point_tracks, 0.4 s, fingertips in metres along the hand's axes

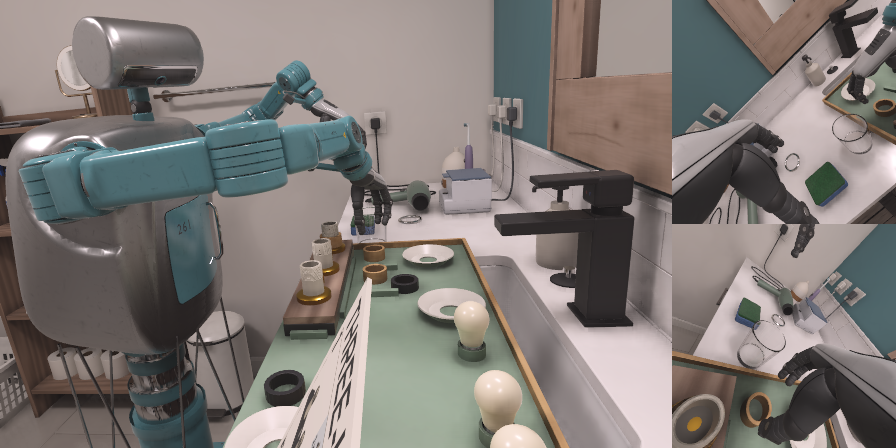R 77 -2 954, 9 96 28, 62 -27 74, 59, tips 15 9 125, 24 84 125, 6 84 126. L 10 -194 1170, 9 96 28, -99 6 14, 96, tips 15 12 123, 21 -106 124, 4 -106 125. Base. Camera 368, -9 -96 -28
0: (366.9, 166.9, 0.920)
1: (360.2, 227.2, 0.925)
2: (380.8, 217.3, 0.983)
3 thumb: (0.015, 0.009, 0.125)
4 index: (0.024, 0.084, 0.125)
5 middle: (0.006, 0.084, 0.126)
10: (334.4, 103.0, 1.137)
11: (317.2, 151.5, 1.178)
12: (360.6, 148.0, 1.162)
13 thumb: (0.015, 0.012, 0.123)
14 index: (0.021, -0.106, 0.124)
15 middle: (0.004, -0.106, 0.125)
base: (0.000, 0.000, 0.000)

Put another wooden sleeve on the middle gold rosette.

0: (367.4, 176.3, 0.926)
1: (360.7, 236.2, 0.930)
2: (381.3, 225.7, 0.989)
10: (334.5, 103.0, 1.137)
11: (317.3, 151.5, 1.178)
12: (360.7, 148.0, 1.162)
